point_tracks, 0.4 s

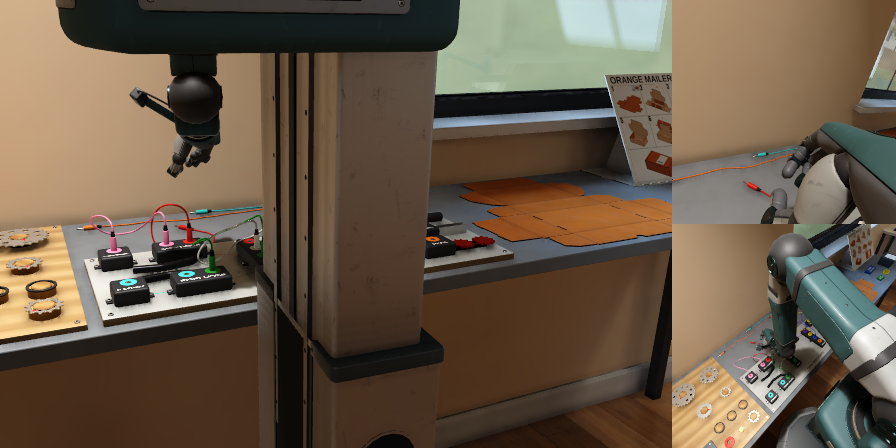R -263 -91 1175, -46 70 55, 38 -41 83, 7, tips 18 31 106, 18 63 108, 6 43 74. Base. Camera 426, 2 -95 -31
0: (206.9, 115.6, 1.109)
1: (177.7, 173.1, 1.164)
2: (186.6, 167.6, 1.187)
3: (0.018, 0.031, 0.106)
4: (0.018, 0.063, 0.108)
5: (0.006, 0.043, 0.074)
base: (0.000, 0.000, 0.000)

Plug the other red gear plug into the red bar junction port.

0: (207.4, 115.7, 1.109)
1: (178.2, 173.1, 1.164)
2: (187.2, 167.6, 1.187)
5: (0.006, 0.043, 0.075)
base: (0.051, 0.000, 0.007)
